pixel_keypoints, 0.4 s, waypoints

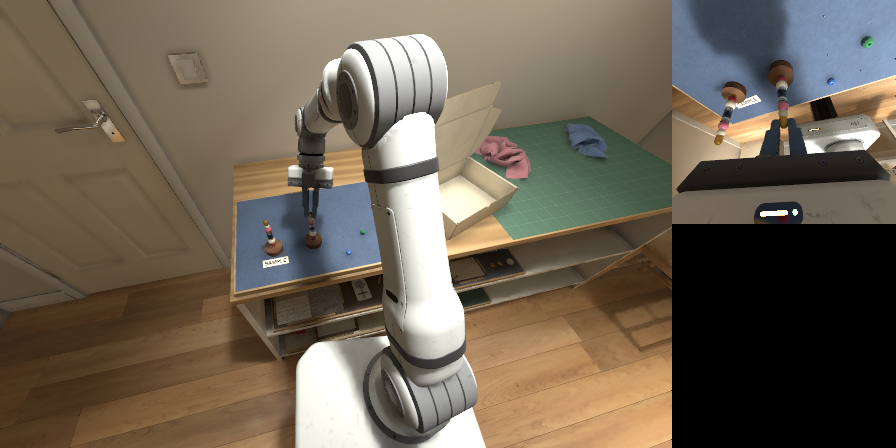R -69 -31 694, -5 94 34, 100 7 -5, 11. Camera 1455, 0 -64 -77

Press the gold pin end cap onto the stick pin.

R474412493470480494477480495
